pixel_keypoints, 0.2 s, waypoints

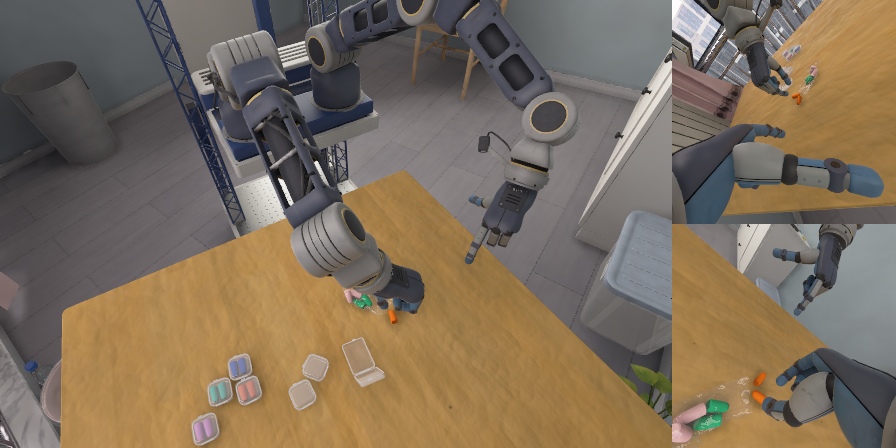R 98 130 590, 0 66 75, 100 -4 4, 11, tips 13 22 104, 13 55 105, 5 36 61, -8 34 54. L 267 31 633, 7 65 75, 57 -65 51, 74, tips 68 23 79, 24 -93 102, 4 -33 54, -9 -32 50. Camera 583, -7 -66 -75

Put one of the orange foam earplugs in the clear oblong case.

R568559511550621509565620510t500502500i500498500m500501501r499500501 L669451500657501498640551502t500500500i499501500m500499501r500500500
